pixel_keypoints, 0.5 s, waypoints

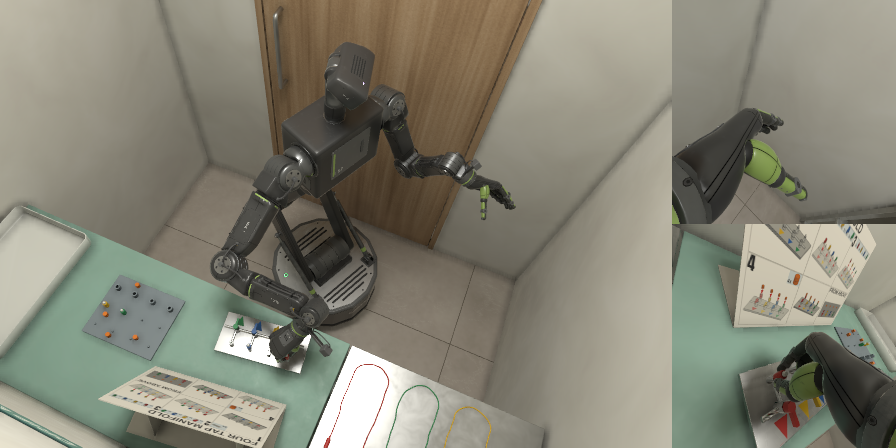R -149 396 1477, -3 51 86, -87 41 -28, 2, tips 14 34 125, 18 57 126, 7 45 63, -10 43 56, -22 42 51. L 532 -43 1618, 32 95 3, -89 31 -32, 96, tips 15 12 123, 21 -106 124, 4 -106 125, -13 -107 122, -28 -104 102. Base. Camera 1542, 3 -50 -86

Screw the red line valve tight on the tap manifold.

R446677498451695497447697499t507519493i501484494r500500500l500500500 L648428500 B500500500
